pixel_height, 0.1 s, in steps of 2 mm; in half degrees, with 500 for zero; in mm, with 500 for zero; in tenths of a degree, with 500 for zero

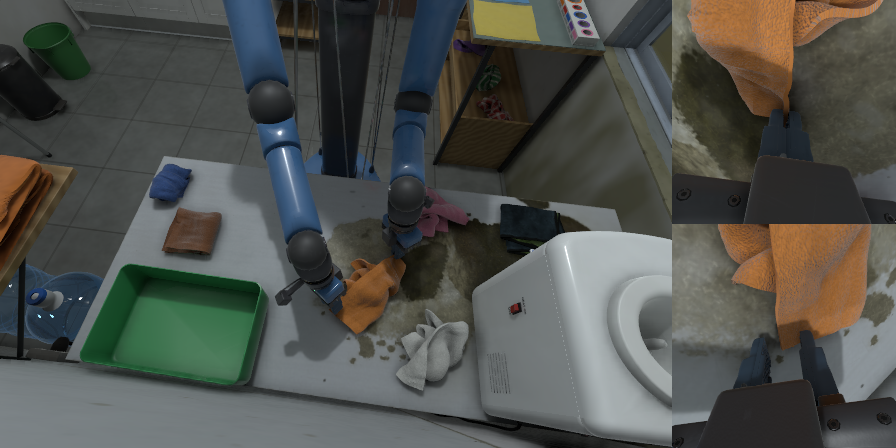R 6 756 174, 21 95 -22, 65 -31 -69, 30. L 181 757 307, 10 98 -18, -48 21 85, 3. Base. Camera 1540, 2 89 46, 100 -2 0

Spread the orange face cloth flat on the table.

R324301392 L391250391500500500502 B500515500
